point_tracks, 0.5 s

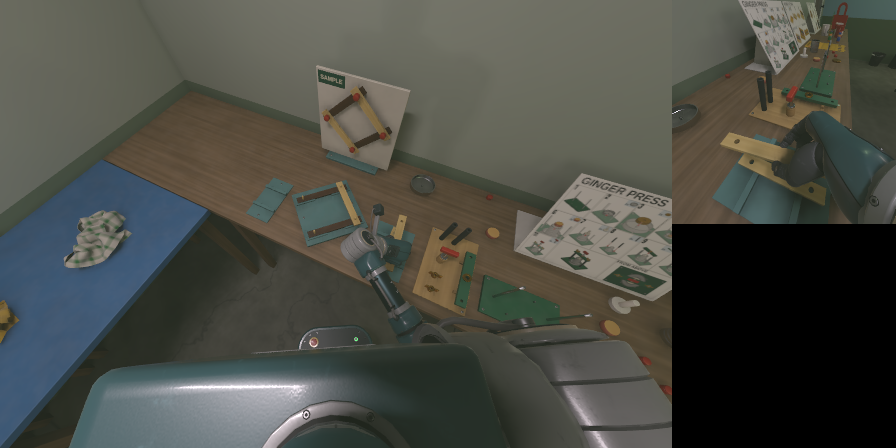R 200 58 738, 21 -8 97, 93 31 -18, 11, tips 15 28 124, 15 63 126, 7 45 63, -10 43 56, -22 42 51. Base. Head -4 62. Camera 766, 0 -47 -88
0: (398.1, 247.3, 0.621)
1: (391.1, 239.2, 0.741)
2: (400.4, 242.3, 0.735)
3: (0.015, 0.028, 0.124)
4: (0.015, 0.063, 0.126)
5: (0.007, 0.045, 0.063)
6: (-0.010, 0.043, 0.056)
7: (-0.022, 0.042, 0.051)
base: (0.000, 0.000, 0.000)
head: (-0.062, 1.082)

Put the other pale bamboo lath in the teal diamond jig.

0: (360.9, 230.2, 0.637)
1: (356.1, 225.0, 0.757)
2: (362.0, 225.4, 0.756)
3: (0.017, 0.044, 0.120)
4: (0.018, 0.046, 0.121)
